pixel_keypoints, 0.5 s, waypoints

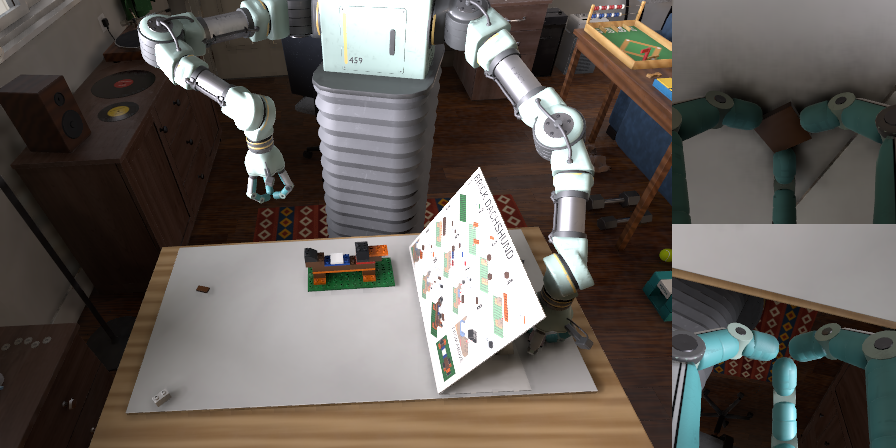R -163 -69 1116, 6 73 68, -97 -13 22, 10, tips 0 -13 133, 11 7 133, -11 7 133. L 452 262 994, 6 73 68, -58 58 -57, 32, tips 0 21 132, 22 -12 132, -22 -12 132. Base. Camera 906, -5 -73 -68

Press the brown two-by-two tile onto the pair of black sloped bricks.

R427400500442459499429457501i501500501m500500500 L712622497695678502700661493t500498498i492504497m508504497 B500500500
